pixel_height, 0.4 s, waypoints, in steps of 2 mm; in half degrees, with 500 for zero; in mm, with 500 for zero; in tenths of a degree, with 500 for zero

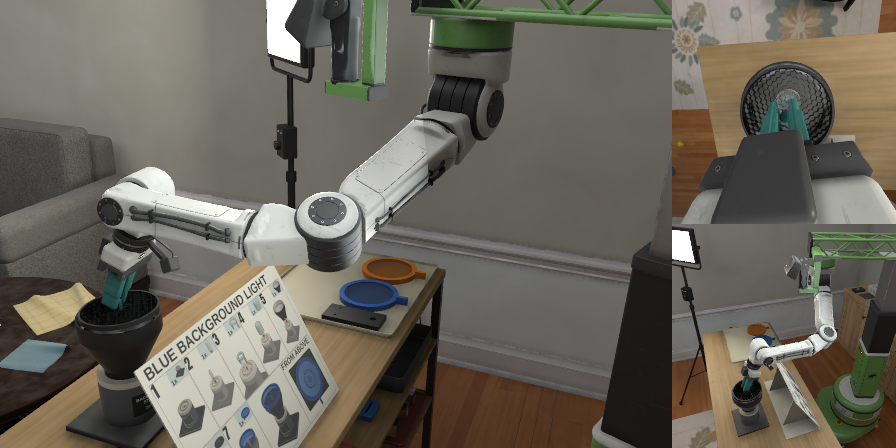R -394 548 1037, -37 92 10, 27 1 96, 15. Base. Camera 1608, 0 36 93, 100 -1 0

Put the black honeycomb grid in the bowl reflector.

R113298528500500500485 B500500500
